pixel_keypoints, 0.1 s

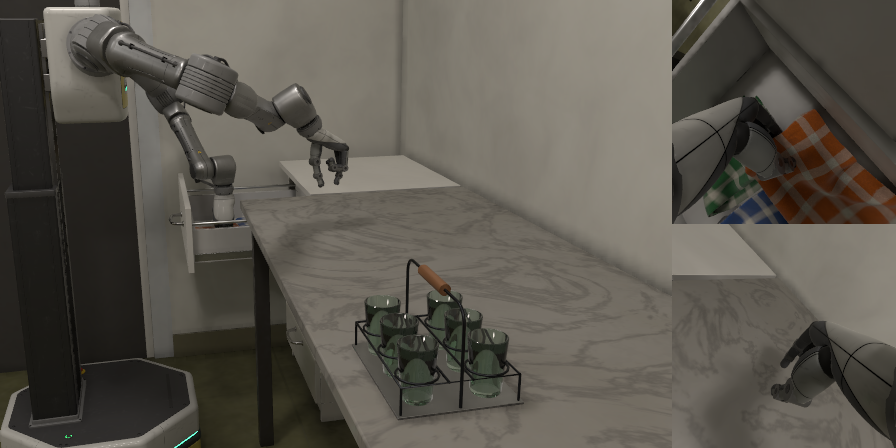R -18 -112 1909, 0 96 26, 85 -14 51, 17, tips 15 27 134, 16 74 136, 7 47 80, -11 43 71. L -386 27 2505, -9 61 79, -13 -79 60, 12, tips 16 -32 134, 17 -72 135, 7 -47 80, -11 -44 71. Base. Camera 1319, 0 -96 -26

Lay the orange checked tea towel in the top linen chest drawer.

R492364500485435499499432501t500500500i500500500m500500500r500500500 L384478500385507499385514501t501496500i500504500m500500500r500500499 B500500500
